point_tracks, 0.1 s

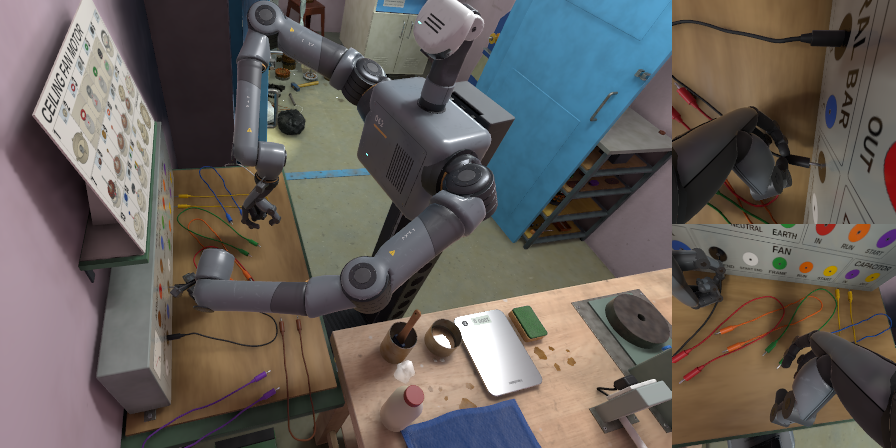R -203 6 1077, 32 82 47, -89 10 44, 18, tips 17 22 107, 26 70 109, 6 44 75, -13 40 67. L -391 166 990, -77 -11 63, -33 -78 -54, 0, tips 15 -34 108, 24 -49 109, 6 -45 63, -14 -43 56. Base. Camera 951, 16 -66 -74
0: (247.3, 189.3, 1.021)
1: (270.5, 224.4, 1.069)
2: (259.9, 225.7, 1.086)
3: (0.017, 0.022, 0.107)
4: (0.026, 0.070, 0.109)
5: (0.006, 0.044, 0.075)
6: (-0.013, 0.040, 0.067)
10: (214.2, 295.4, 0.915)
11: (186.6, 282.6, 0.985)
12: (190.7, 287.7, 0.995)
13: (0.015, -0.034, 0.108)
14: (0.024, -0.049, 0.109)
15: (0.006, -0.045, 0.063)
16: (-0.014, -0.043, 0.056)
base: (0.000, 0.000, 0.000)

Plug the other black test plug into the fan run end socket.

0: (247.0, 189.4, 1.021)
1: (270.3, 224.5, 1.069)
2: (259.6, 225.7, 1.086)
10: (212.6, 294.7, 0.904)
11: (184.6, 281.7, 0.974)
12: (188.8, 287.1, 0.984)
13: (0.018, -0.041, 0.106)
14: (0.023, -0.042, 0.104)
15: (0.006, -0.045, 0.064)
16: (-0.014, -0.042, 0.058)
